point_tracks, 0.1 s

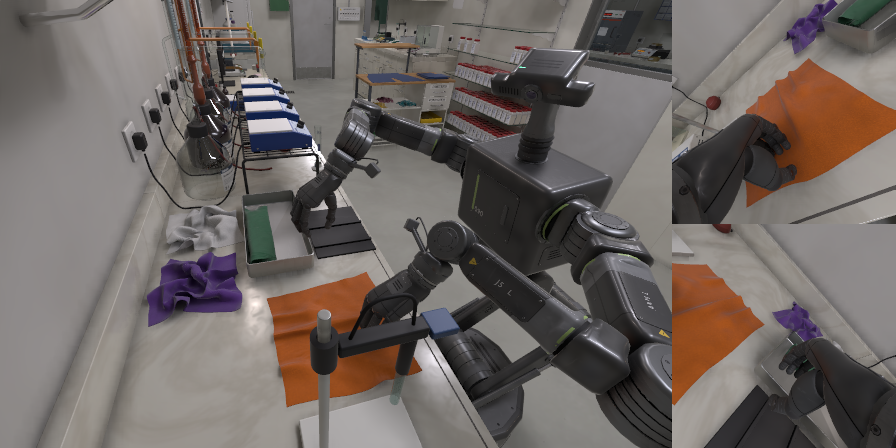R -45 9 777, -2 82 58, -86 28 -42, 40, tips 15 19 124, 21 74 126, 4 75 125, -12 75 122, -28 77 109. L 92 201 643, -3 82 57, 95 -16 28, 24, tips 15 -28 124, 21 -66 125, 4 -66 125, -13 -67 122, -27 -69 109. Base. Camera 547, 2 -82 -57
0: (315.7, 182.6, 0.708)
1: (327.4, 223.1, 0.790)
2: (305.4, 230.2, 0.764)
3: (0.015, 0.019, 0.124)
4: (0.021, 0.074, 0.126)
5: (0.004, 0.075, 0.125)
6: (-0.012, 0.075, 0.122)
7: (-0.028, 0.077, 0.109)
10: (388.0, 280.4, 0.574)
11: (390.5, 320.6, 0.649)
12: (370.8, 326.1, 0.637)
13: (0.015, -0.028, 0.124)
14: (0.021, -0.066, 0.125)
15: (0.004, -0.066, 0.125)
16: (-0.013, -0.067, 0.122)
17: (-0.027, -0.069, 0.109)
base: (0.000, 0.000, 0.000)

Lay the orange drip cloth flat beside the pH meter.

0: (315.7, 182.6, 0.708)
1: (327.3, 223.1, 0.790)
2: (305.4, 230.2, 0.764)
6: (-0.012, 0.076, 0.122)
7: (-0.028, 0.078, 0.109)
10: (389.0, 280.8, 0.575)
11: (392.0, 320.6, 0.650)
12: (371.2, 326.3, 0.638)
13: (0.014, -0.025, 0.125)
